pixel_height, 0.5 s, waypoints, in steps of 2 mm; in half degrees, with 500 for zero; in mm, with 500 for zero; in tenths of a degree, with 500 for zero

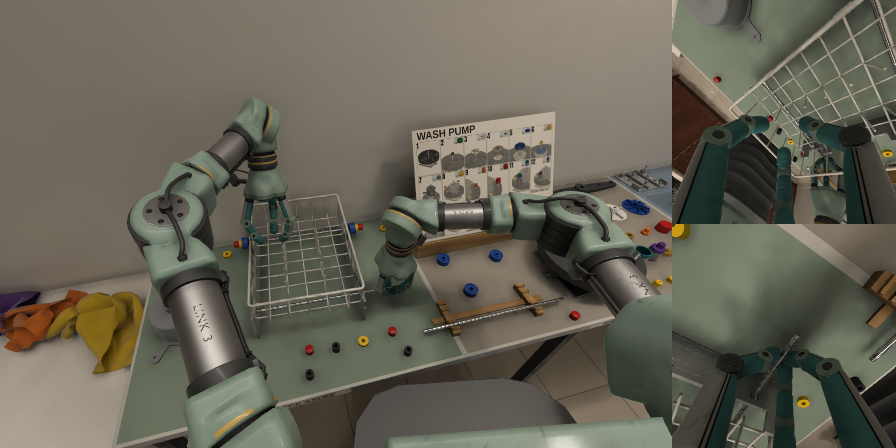R 121 663 459, -3 100 0, 21 0 -98, 3, tips 0 -13 147, 4 5 145, -7 5 144. L -153 500 495, 2 94 -34, -5 34 94, 40, tips 0 28 147, 24 -14 147, -24 -14 147. Base. Camera 1571, -1 69 72, 100 2 0

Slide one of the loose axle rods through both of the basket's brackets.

R381289453491500544497t500514493i487490490m512493492 L271233536500500500501i500500500m500500500 B500500500
